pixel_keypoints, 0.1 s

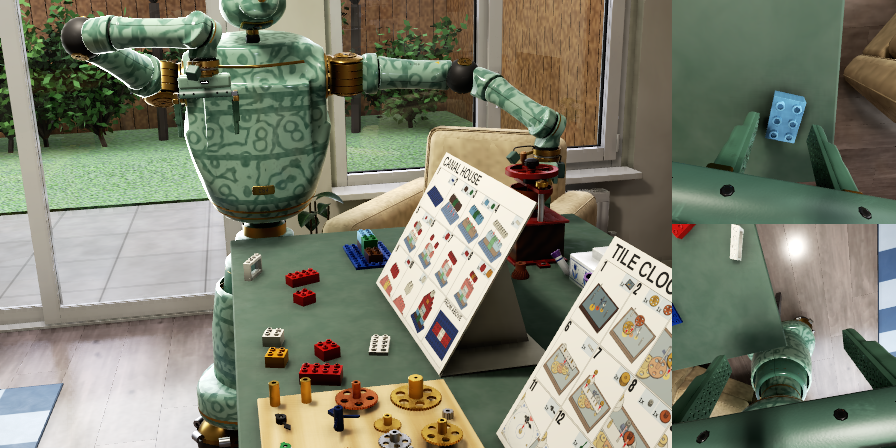R -281 -208 1714, 4 96 28, -99 7 -12, 110. L 528 -44 1966, 4 96 29, 15 -29 95, 48. Base. Camera 560, -4 -96 -27

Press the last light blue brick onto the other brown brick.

R368277500 L706415504703479503706489503 B500500500
